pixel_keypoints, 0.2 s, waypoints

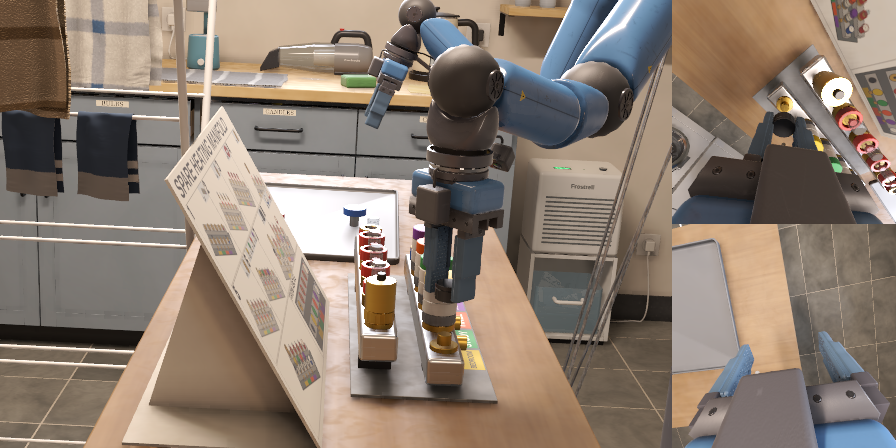R 76 -220 2109, -39 89 25, 2 -26 96, 94. L 125 67 1127, -4 96 27, -64 -23 74, 30. Base. Camera 1338, 5 -96 -27

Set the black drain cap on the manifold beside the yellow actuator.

R559258500 L618459506604613496617620516 B500500500
